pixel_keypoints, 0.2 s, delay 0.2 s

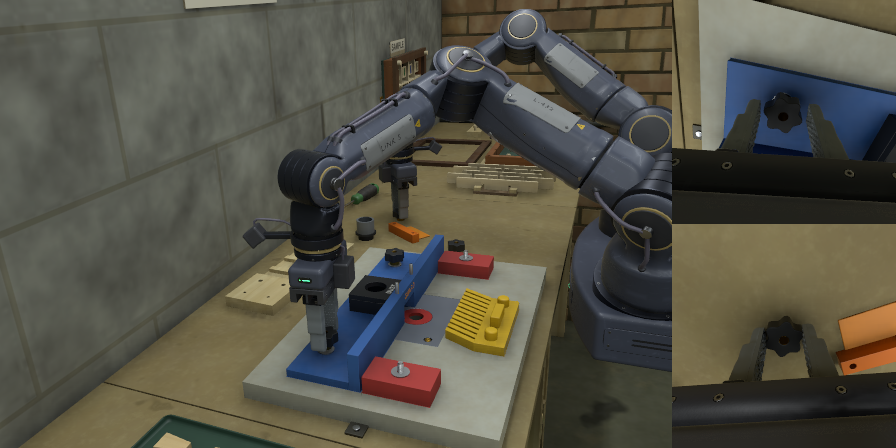R 151 -32 1419, 6 93 35, 24 33 -91, 34. L -16 151 842, 6 93 35, 29 -35 89, 44. Base. Camera 503, -6 -93 -35

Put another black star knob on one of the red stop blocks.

R561405500561476489565481511 L482543500493649487484671513 B500500500
